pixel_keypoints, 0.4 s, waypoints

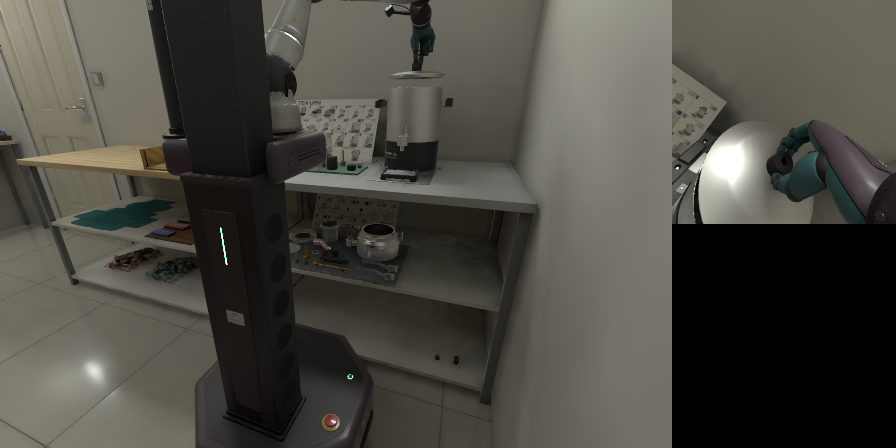R 297 -584 1146, 7 86 51, 36 -50 79, 27, tips 15 26 124, 23 69 125, 6 68 125, -10 43 56, -22 42 51. Base. Camera 1044, -2 -93 -37

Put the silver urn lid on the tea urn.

R581208502578265507579265496t502528490i498486496m500486495r500499500l500500500 B500500500
